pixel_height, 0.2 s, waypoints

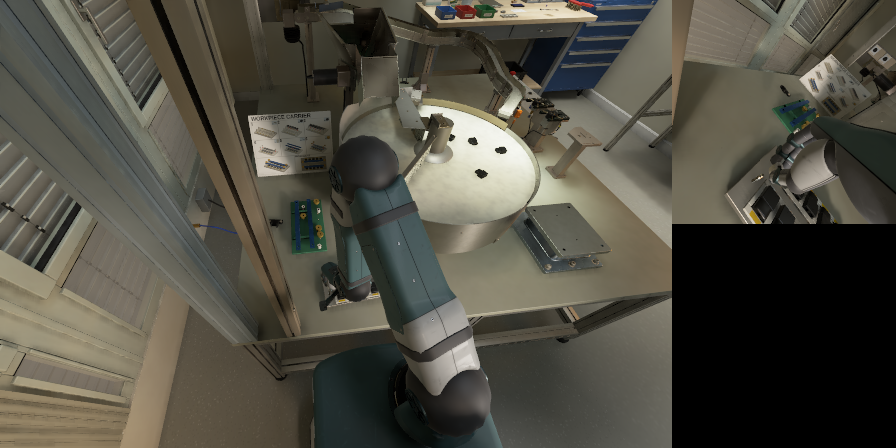R -19 825 395, -3 100 1, -41 -2 91, 4, tips 15 38 125, 25 57 126, 7 56 125. Base. Camera 919, 0 79 62, 100 0 0

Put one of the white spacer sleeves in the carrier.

R329284092500500500496t501512496i498492497m500495497 B500500500
